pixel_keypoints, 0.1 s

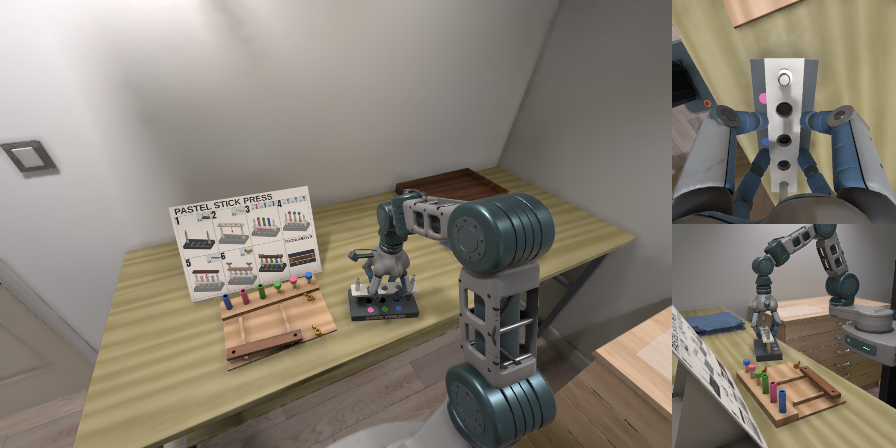R 143 186 806, 1 79 61, 65 -47 60, 56, tips 0 -37 157, 38 0 157, 0 38 157, -37 0 157. Base. Camera 725, 0 -79 -61

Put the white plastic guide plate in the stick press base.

R552551504541604510552586498t500513496i478500491m500477491r522500491 B500500500
